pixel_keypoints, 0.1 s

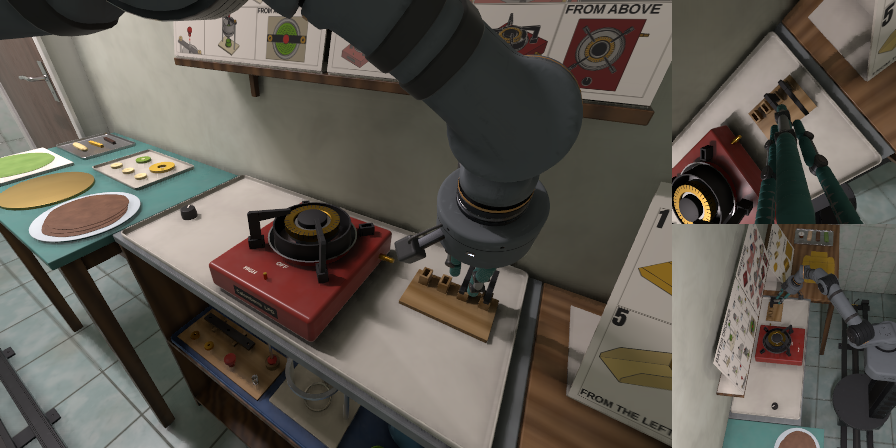R 201 76 465, 25 51 82, 84 31 -45, 28. Base. Camera 434, 0 -83 -56

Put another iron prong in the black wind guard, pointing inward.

R641527535616571527648590528 B500500500
